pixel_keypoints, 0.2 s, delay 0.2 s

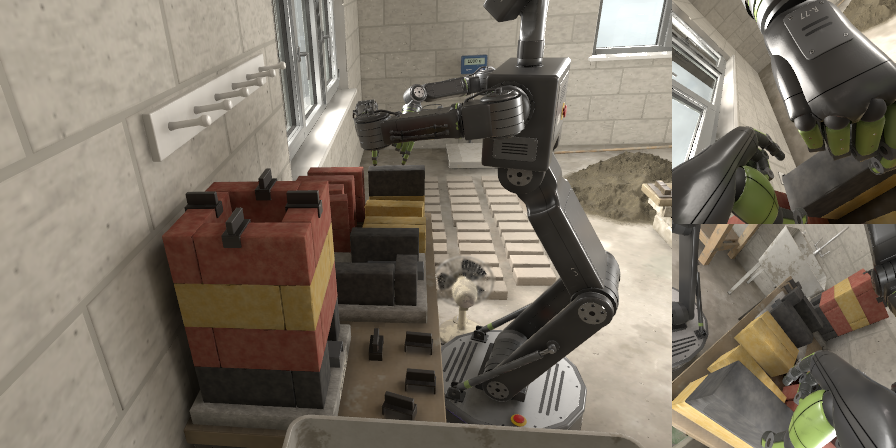R 238 -232 1750, -20 87 46, -14 43 -89, 41, tips 15 8 124, 15 85 126, 6 44 74, -10 40 67, -21 39 60. L 140 -233 1764, 6 89 45, -14 45 -88, 43, tips 15 -8 124, 15 -86 125, 7 -44 74, -10 -40 66, -21 -39 60. Base. Camera 813, -7 -89 -44

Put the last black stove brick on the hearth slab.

R576367511567410513566420508t500500500i500500500m500500500r500500500l500500500 L538367511538420513539412508t500500500i500500500m500500500r500500499l501500499 B500500500
